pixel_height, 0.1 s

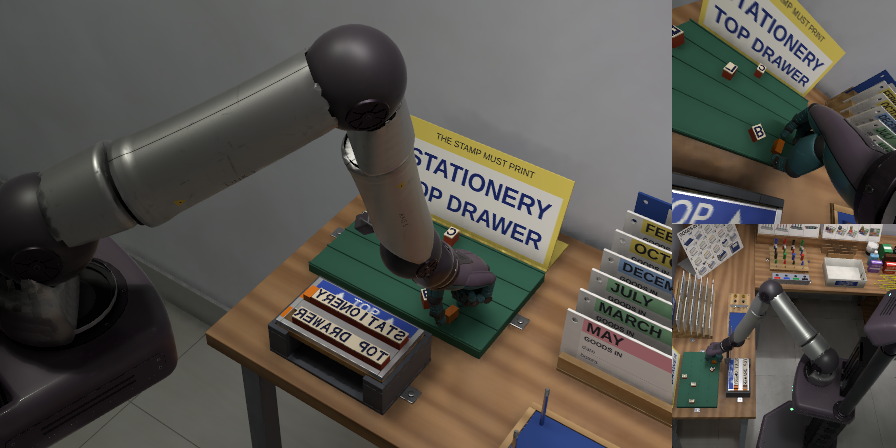R 138 1064 995, 0 100 0, 70 0 72, 18, tips 15 24 125, 15 70 126, 6 44 74, -10 40 65, -22 39 60. Base. Camera 1087, -2 67 74, 100 3 0

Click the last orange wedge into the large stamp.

R450307022500500500494t500506500i500495500m500500500r500500500l500500499 B500500500
